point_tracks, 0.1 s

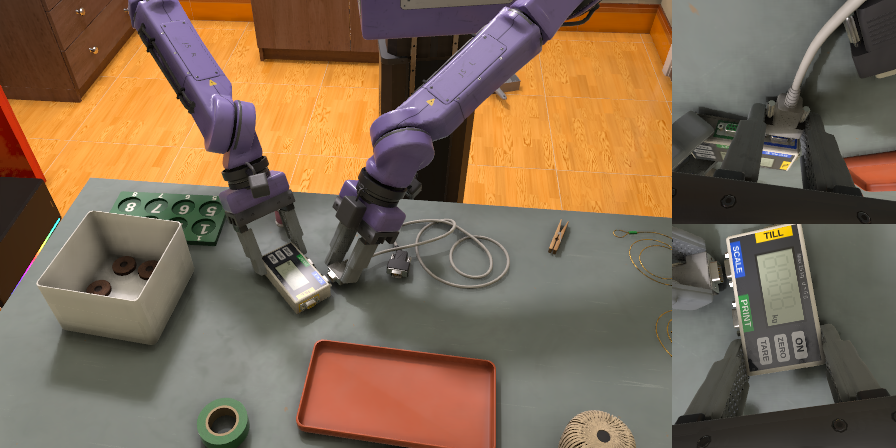R -87 49 954, 31 90 30, -83 41 -37, 60. L 11 63 930, -37 83 42, 56 56 -61, 32. Camera 718, -5 -72 -70
0: (250.3, 182.8, 0.919)
1: (300.2, 244.1, 0.969)
2: (255.2, 266.4, 0.940)
10: (374.5, 196.9, 0.879)
11: (352.2, 275.6, 0.914)
12: (332.5, 254.6, 0.946)

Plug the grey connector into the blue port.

0: (250.4, 182.5, 0.919)
1: (297.6, 245.2, 0.968)
2: (258.3, 264.7, 0.942)
10: (372.6, 197.9, 0.877)
11: (348.3, 274.6, 0.915)
12: (332.2, 257.3, 0.941)
